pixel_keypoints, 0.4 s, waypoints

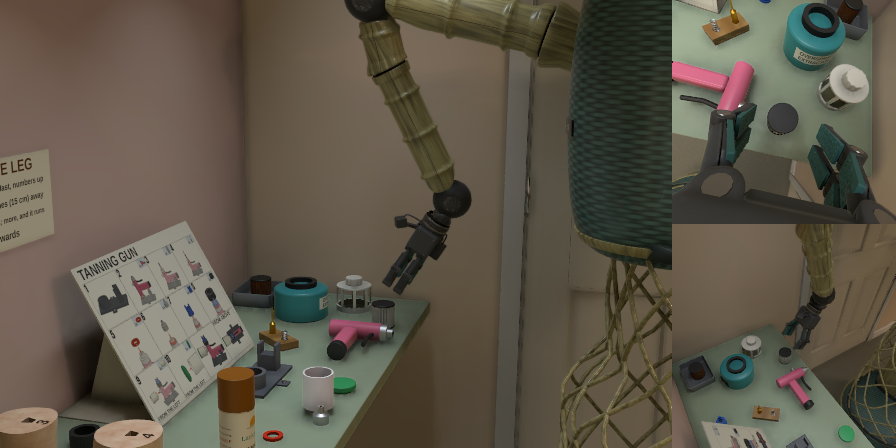R 147 129 2010, -49 80 34, 31 -20 93, 78. Camera 658, 0 -98 -21

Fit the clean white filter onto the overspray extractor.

R588528501556597500566581500
